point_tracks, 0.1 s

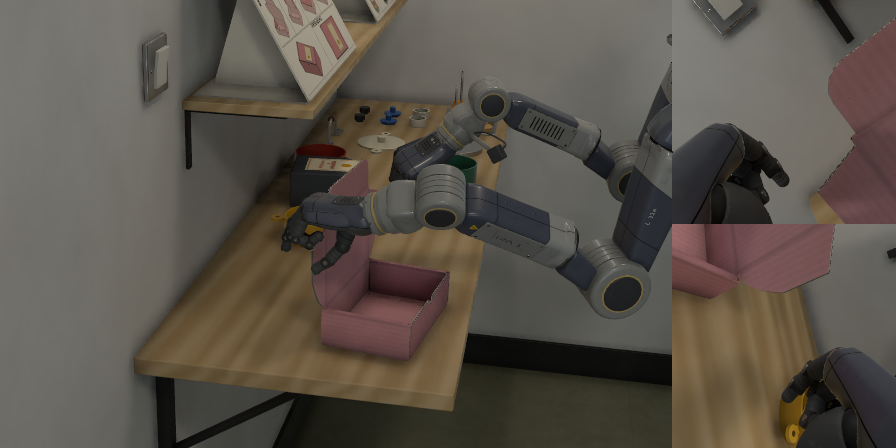R 131 -37 2015, -18 74 65, -91 13 -40, 36, tips 15 11 124, 15 82 125, 6 43 74, -10 41 66, -22 39 59. L -47 44 1606, -49 73 48, 80 59 -10, 23, tips 15 -20 124, 15 -73 126, 7 -43 74, -10 -40 66, -21 -39 59. Base. Camera 799, 2 -93 -36
0: (423.2, 149.9, 1.937)
1: (421.8, 200.2, 2.026)
2: (394.1, 204.2, 2.004)
3: (0.015, 0.011, 0.124)
4: (0.015, 0.082, 0.125)
5: (0.006, 0.043, 0.074)
6: (-0.010, 0.041, 0.066)
7: (-0.022, 0.039, 0.059)
10: (343.1, 191.0, 1.549)
11: (314.2, 262.4, 1.604)
12: (290.3, 244.5, 1.608)
13: (0.015, -0.020, 0.124)
14: (0.015, -0.073, 0.126)
15: (0.007, -0.043, 0.074)
16: (-0.010, -0.040, 0.066)
17: (-0.021, -0.039, 0.059)
base: (0.000, 0.000, 0.000)

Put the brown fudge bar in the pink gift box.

0: (412.7, 141.1, 1.991)
1: (415.7, 190.3, 2.080)
2: (387.0, 192.8, 2.064)
3: (0.015, 0.012, 0.124)
7: (-0.021, 0.039, 0.059)
10: (343.1, 191.0, 1.549)
11: (314.2, 262.5, 1.604)
12: (290.2, 244.5, 1.608)
16: (-0.010, -0.040, 0.067)
